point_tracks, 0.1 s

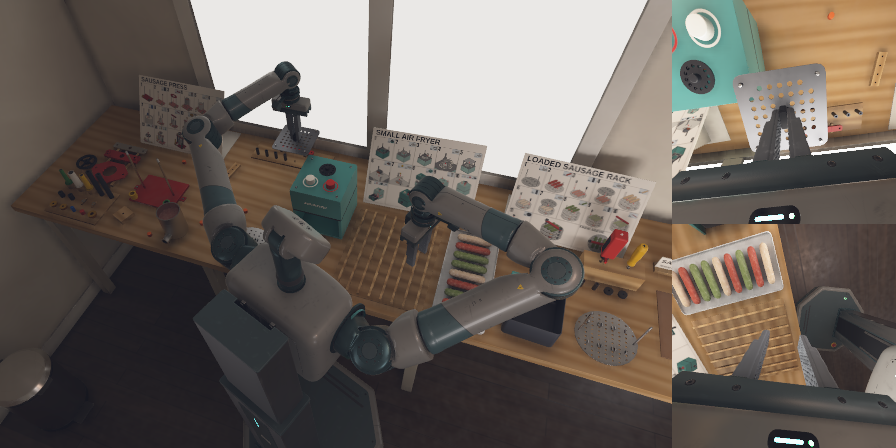R 232 89 1361, 4 62 78, -67 60 -45, 48. L -149 -327 1759, 4 62 79, -94 -23 23, 11. Base. Camera 1446, -4 -62 -78
0: (420.3, 228.1, 1.268)
1: (422.8, 246.7, 1.377)
2: (408.9, 261.5, 1.346)
10: (291.1, 108.4, 1.665)
11: (290.9, 133.8, 1.763)
12: (298.7, 135.4, 1.755)
base: (0.000, 0.000, 0.000)

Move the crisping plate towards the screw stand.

0: (420.2, 228.1, 1.268)
1: (422.7, 246.6, 1.376)
2: (408.8, 261.5, 1.346)
10: (271.9, 114.1, 1.677)
11: (274.0, 139.4, 1.773)
12: (278.9, 140.4, 1.768)
